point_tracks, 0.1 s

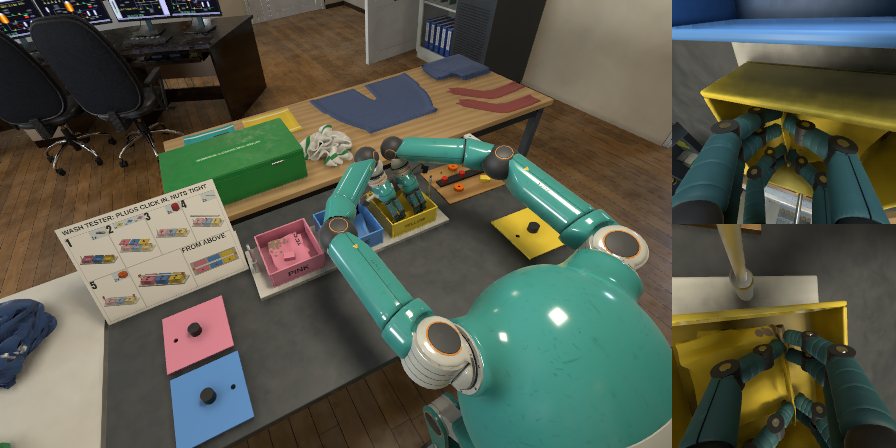R 271 -54 1137, 44 73 53, 32 42 -85, 0, tips 0 -8 144, 12 7 145, -12 8 145. L 201 -26 1116, 48 70 53, -30 -43 85, 0, tips 0 8 144, 12 -9 146, -12 -8 146. Base. Camera 850, -9 -70 -71
0: (404.0, 178.3, 1.074)
1: (414.3, 205.8, 1.146)
2: (417.4, 208.1, 1.129)
3: (0.000, -0.008, 0.144)
4: (0.012, 0.007, 0.145)
5: (-0.012, 0.008, 0.145)
10: (381.3, 187.5, 1.053)
11: (394.8, 213.8, 1.125)
12: (397.6, 216.3, 1.108)
13: (0.000, 0.008, 0.144)
14: (0.012, -0.009, 0.146)
15: (-0.012, -0.008, 0.146)
base: (0.000, 0.000, 0.000)

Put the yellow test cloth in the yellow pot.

0: (403.5, 178.2, 1.079)
1: (414.3, 206.1, 1.148)
2: (417.3, 208.3, 1.131)
3: (0.000, -0.002, 0.142)
4: (0.012, 0.003, 0.144)
5: (-0.012, 0.003, 0.144)
10: (380.3, 187.7, 1.057)
11: (394.2, 214.4, 1.126)
12: (396.9, 216.8, 1.109)
13: (0.000, 0.003, 0.142)
14: (0.012, -0.003, 0.144)
15: (-0.012, -0.002, 0.144)
